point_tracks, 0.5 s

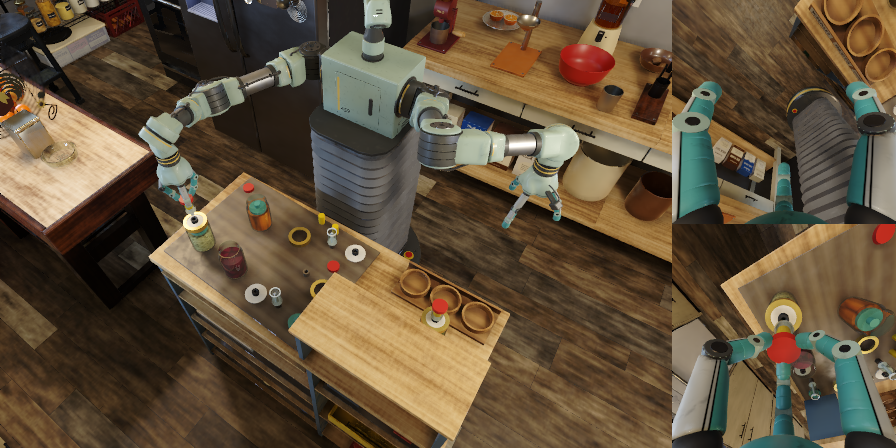R -441 -79 1314, 1 62 79, 100 1 -2, 31, tips 0 -23 145, 19 12 145, -22 12 145. L 514 -42 1219, 1 62 79, -77 51 -38, 142, tips 0 82 147, 71 -41 147, -71 -41 147. Base. Camera 1221, -1 -62 -79
0: (172.1, 166.9, 1.219)
1: (175.7, 196.1, 1.314)
2: (193.0, 196.2, 1.313)
3: (0.000, -0.023, 0.145)
4: (0.019, 0.012, 0.145)
5: (-0.022, 0.012, 0.145)
10: (539.4, 176.6, 1.124)
11: (505.4, 222.5, 1.187)
12: (541.9, 193.1, 1.250)
13: (0.000, 0.082, 0.147)
14: (0.071, -0.041, 0.147)
15: (-0.071, -0.041, 0.147)
base: (0.000, 0.000, 0.000)

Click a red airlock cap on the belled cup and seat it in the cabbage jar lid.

0: (172.8, 169.6, 1.227)
1: (178.9, 198.4, 1.322)
2: (191.0, 198.5, 1.321)
3: (0.000, 0.003, 0.132)
4: (-0.012, -0.008, 0.123)
5: (0.012, -0.006, 0.124)
10: (539.4, 176.7, 1.124)
11: (505.4, 222.6, 1.187)
12: (541.8, 193.2, 1.250)
